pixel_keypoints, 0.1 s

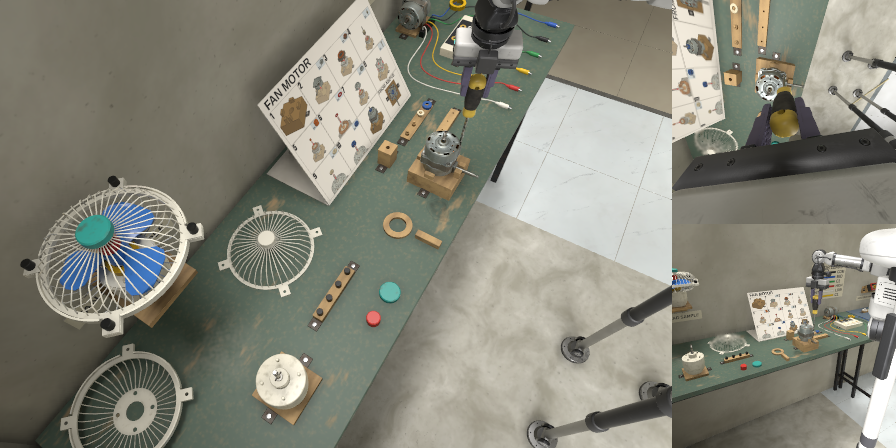R 273 -264 872, 6 49 87, 99 10 -13, 31. Base. Camera 913, -6 -50 -87

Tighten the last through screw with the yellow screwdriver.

R652219500628291504647303495 B500500500
